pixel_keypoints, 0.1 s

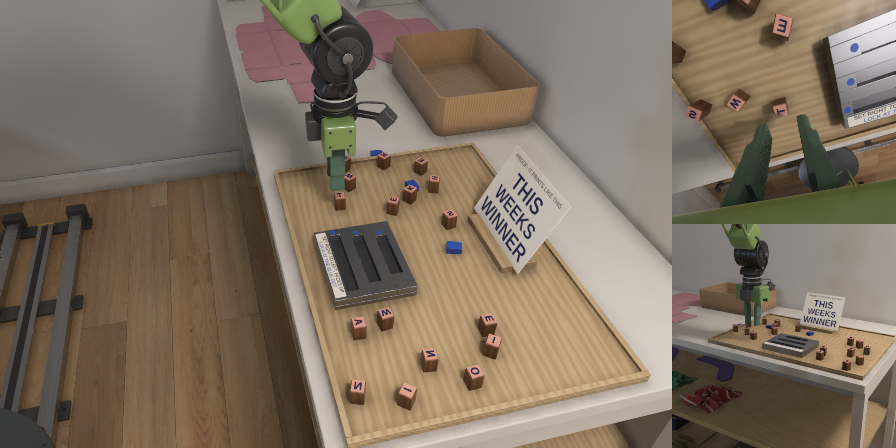R -1 -70 979, 1 76 65, 14 64 -75, 30. Camera 651, -1 -76 -65

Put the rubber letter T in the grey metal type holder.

R498343510498423509502449509
